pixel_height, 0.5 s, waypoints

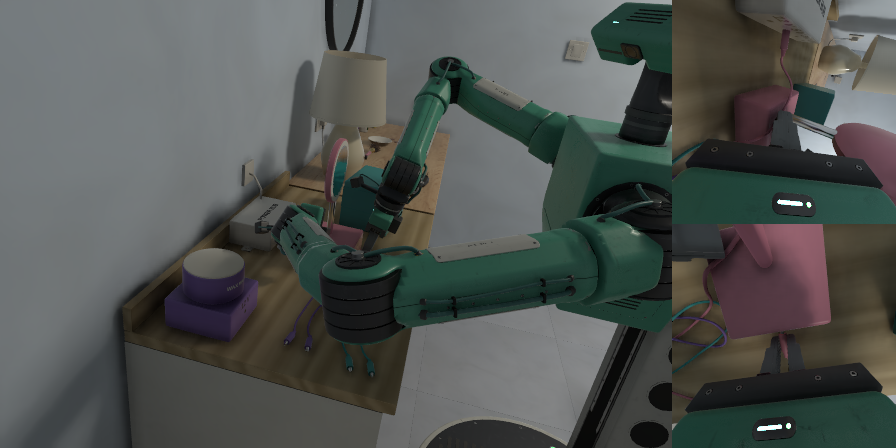R 139 550 1074, -24 97 7, 27 0 96, 11. L 17 511 1061, 24 44 87, 12 -90 42, 0. Base. Camera 588, 5 41 91, 99 -12 0

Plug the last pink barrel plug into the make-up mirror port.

R359247039500500500489 L317234072499500500501 B500500500
